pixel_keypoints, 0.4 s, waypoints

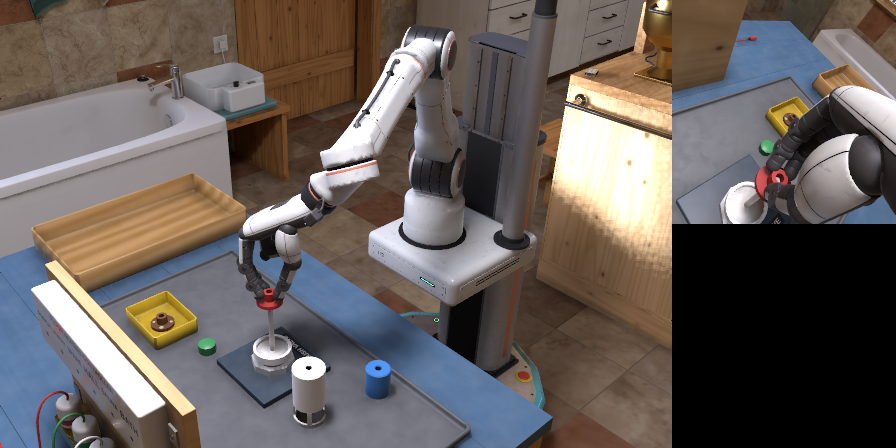R -120 118 1317, -5 91 42, -93 -19 32, 12, tips 22 49 177, 34 82 178, 9 83 178, -14 61 80, -31 60 72. Base. Camera 972, 0 -86 -51

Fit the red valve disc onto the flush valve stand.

R435548524439635524429632521t500513496i499493498m499494497r500500500l501500500 B500500500
